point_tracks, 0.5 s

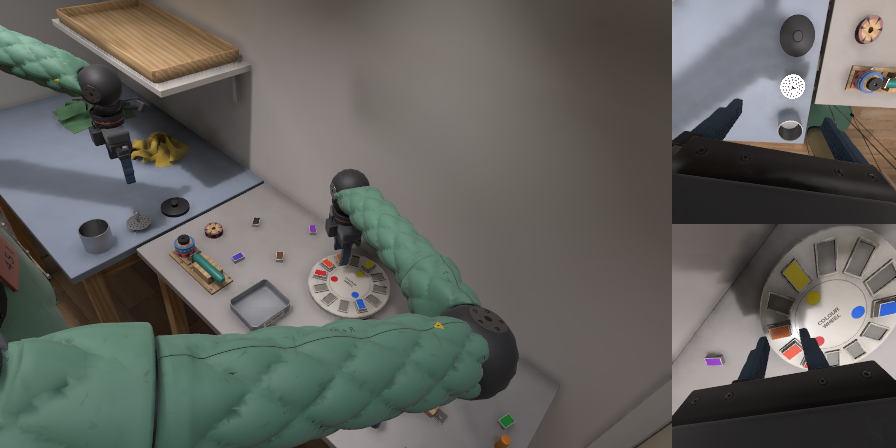R 13 73 1118, -9 73 67, 29 66 -69, 43. L -529 -144 1077, -11 74 67, 61 58 -54, 110. Camera 853, 10 -74 -67
0: (345.0, 216.7, 1.037)
1: (336.6, 243.1, 1.140)
2: (344.0, 260.4, 1.096)
10: (108.9, 121.5, 0.997)
11: (130.0, 178.6, 1.042)
12: (111.6, 152.0, 1.112)

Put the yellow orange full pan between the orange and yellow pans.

0: (318.5, 234.8, 0.942)
1: (321.3, 260.9, 1.047)
2: (324.9, 281.1, 1.002)
10: (108.5, 121.4, 0.996)
11: (129.7, 178.6, 1.041)
12: (111.3, 152.0, 1.111)
